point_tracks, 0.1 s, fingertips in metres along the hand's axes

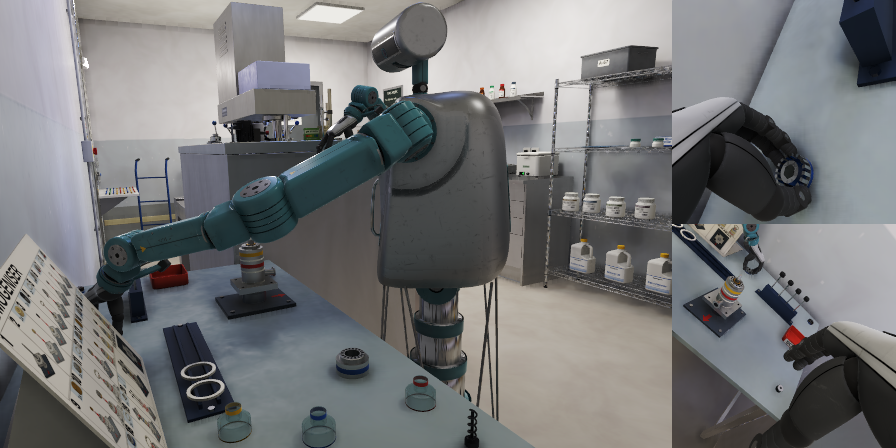R 12 -203 1394, 3 98 18, -89 11 -44, 96, tips 15 -12 123, 21 106 124, 4 106 125. L -475 235 912, 2 99 17, 95 3 -32, 31, tips 15 -24 124, 24 -70 125, 7 -71 125. Base. Camera 393, -3 -98 -18
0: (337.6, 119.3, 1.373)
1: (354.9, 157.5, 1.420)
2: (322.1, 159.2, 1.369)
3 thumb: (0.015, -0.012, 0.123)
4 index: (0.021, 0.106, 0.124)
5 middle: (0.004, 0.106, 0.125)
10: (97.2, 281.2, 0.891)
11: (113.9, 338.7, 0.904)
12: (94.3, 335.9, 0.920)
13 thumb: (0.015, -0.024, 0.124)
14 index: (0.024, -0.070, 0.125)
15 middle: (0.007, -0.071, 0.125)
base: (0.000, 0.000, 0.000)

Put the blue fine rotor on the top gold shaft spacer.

0: (337.6, 119.2, 1.373)
1: (354.9, 157.5, 1.420)
2: (322.1, 159.2, 1.369)
10: (98.7, 269.6, 0.890)
11: (112.6, 326.8, 0.906)
12: (99.0, 324.9, 0.918)
13 thumb: (0.016, -0.036, 0.122)
14 index: (0.023, -0.063, 0.124)
15 middle: (0.006, -0.063, 0.123)
